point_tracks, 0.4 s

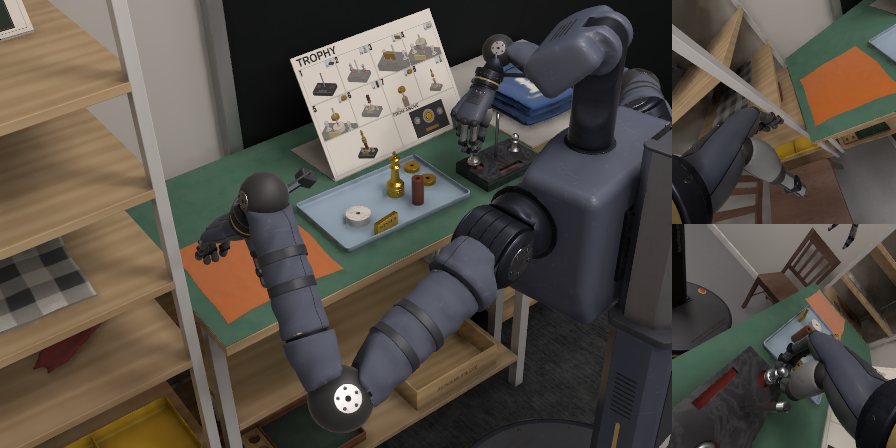R 316 -174 2001, 3 82 57, -63 46 -62, 8, tips 16 35 124, 23 57 125, 6 57 125, -10 42 56, -22 42 51. L -157 71 1463, 6 81 59, 71 38 -59, 96, tips 15 12 123, 21 -106 124, 4 -106 125, -13 -107 122, -28 -104 102. Base. Camera 1918, -6 -81 -59
0: (476.7, 99.1, 1.933)
1: (476.9, 144.2, 2.009)
2: (470.5, 149.1, 1.992)
3: (0.016, 0.035, 0.124)
4: (0.023, 0.057, 0.125)
5: (0.006, 0.057, 0.125)
6: (-0.010, 0.042, 0.056)
7: (-0.022, 0.042, 0.051)
10: (231.6, 206.5, 1.392)
11: (264.0, 279.9, 1.428)
12: (219.2, 251.4, 1.497)
13: (0.015, 0.012, 0.123)
14: (0.021, -0.106, 0.124)
15: (0.004, -0.106, 0.125)
16: (-0.013, -0.107, 0.122)
17: (-0.028, -0.104, 0.102)
base: (0.000, 0.000, 0.000)

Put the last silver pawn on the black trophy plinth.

0: (479.2, 99.5, 1.934)
1: (478.6, 145.2, 2.008)
2: (474.1, 148.8, 1.996)
3: (0.015, 0.045, 0.121)
4: (0.022, 0.051, 0.123)
5: (0.006, 0.052, 0.123)
6: (-0.011, 0.042, 0.056)
7: (-0.021, 0.041, 0.052)
10: (231.6, 206.6, 1.392)
11: (264.0, 280.0, 1.428)
12: (219.1, 251.5, 1.497)
